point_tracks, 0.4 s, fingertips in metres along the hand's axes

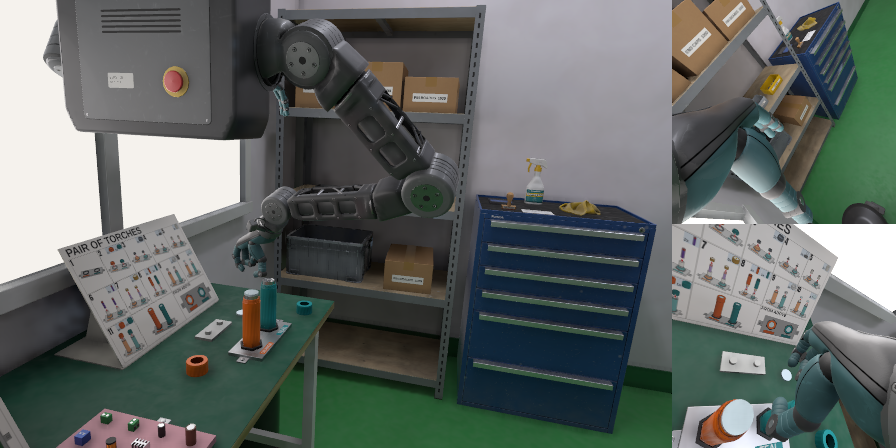R -219 131 1120, -4 98 22, -73 -18 66, 28, tips 16 17 106, 16 77 107, 6 43 74, -10 40 66. L -216 -378 1482, -5 97 23, -77 11 -63, 96, tips 15 12 123, 21 -106 124, 4 -106 125, -13 -107 122. Base. Camera 563, 4 -97 -22
0: (248.2, 228.7, 1.094)
1: (254.3, 277.1, 1.104)
2: (243.0, 272.3, 1.136)
3 thumb: (0.016, 0.017, 0.106)
4 index: (0.016, 0.077, 0.107)
5 middle: (0.006, 0.043, 0.074)
6 ring: (-0.010, 0.040, 0.066)
10: (271.2, 72.8, 1.455)
11: (255.3, 109.4, 1.446)
12: (285.1, 111.3, 1.519)
13 thumb: (0.015, 0.012, 0.123)
14 index: (0.021, -0.106, 0.124)
15 middle: (0.004, -0.106, 0.125)
16 ring: (-0.013, -0.107, 0.122)
base: (0.000, 0.000, 0.000)

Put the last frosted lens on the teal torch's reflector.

0: (245.1, 233.1, 1.164)
1: (245.1, 279.3, 1.168)
2: (245.9, 273.2, 1.214)
10: (271.2, 72.9, 1.455)
11: (255.3, 109.5, 1.446)
12: (285.1, 111.4, 1.519)
